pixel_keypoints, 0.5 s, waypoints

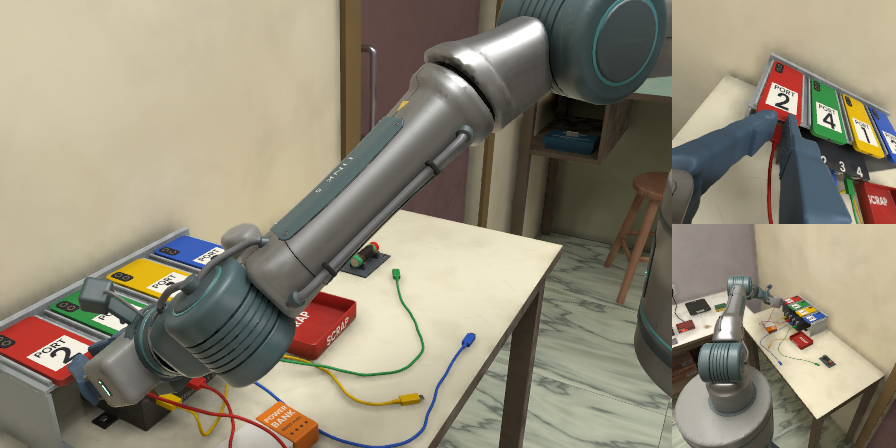R -244 141 682, -66 26 70, 53 -50 68, 10. Camera 526, -1 -91 -41

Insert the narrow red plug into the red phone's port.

R319696514251710514271687508
